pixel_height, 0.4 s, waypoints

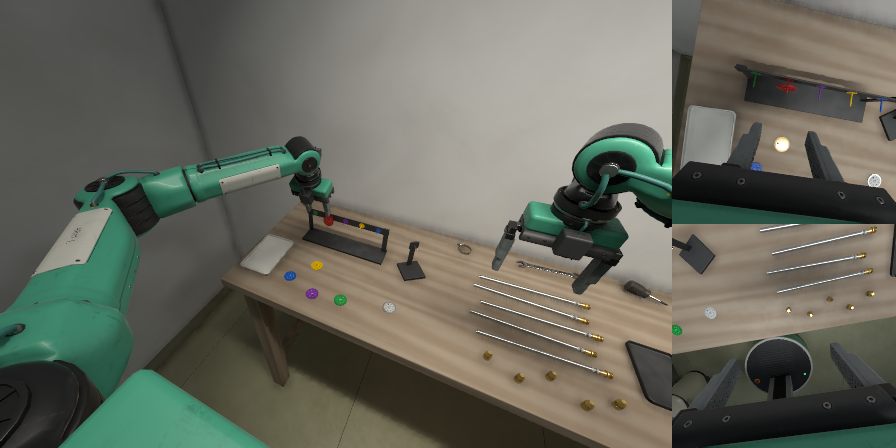R 341 347 304, 0 100 0, 91 0 -42, 110. L -54 464 659, 13 95 28, 91 0 -41, 54. Camera 649, 0 62 79, 100 0 0

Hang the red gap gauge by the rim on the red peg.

done
